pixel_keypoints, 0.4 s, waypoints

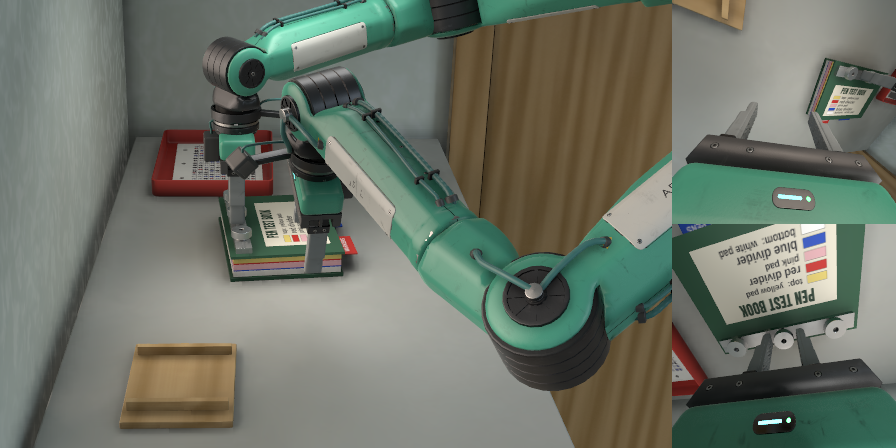R -142 -21 1597, -3 92 39, 12 39 -91, 35. L -34 17 1360, -10 70 70, -17 -71 69, 75. Base. Camera 668, 3 -92 -39

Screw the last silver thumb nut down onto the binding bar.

R400357500409469496393484503 L479410500 B500500500
